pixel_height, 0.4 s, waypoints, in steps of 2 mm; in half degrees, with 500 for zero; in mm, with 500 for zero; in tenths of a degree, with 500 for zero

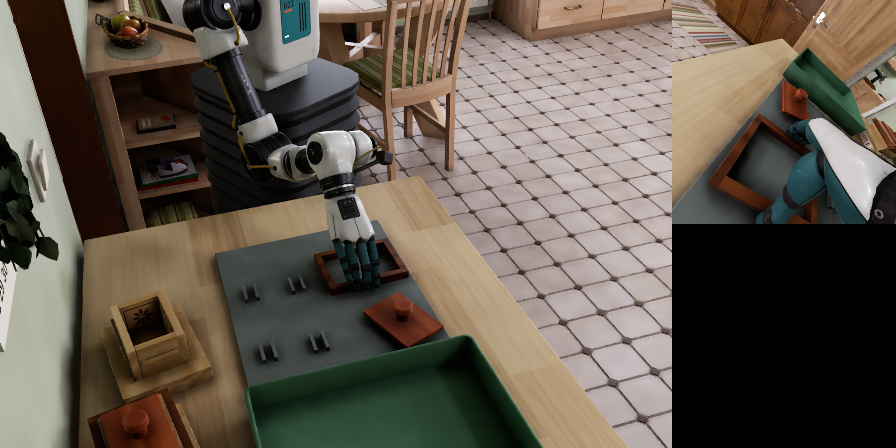R 2 817 1066, 1 100 -5, 30 -5 -95, 96, tips 16 -22 117, 23 105 124, 3 104 123, -14 104 121, -28 112 96. Base. Camera 1679, -3 56 83, 100 5 0

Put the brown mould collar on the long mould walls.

R359260437500501500500t499501500i499495502m500495501r500496501l500500500 B500500500
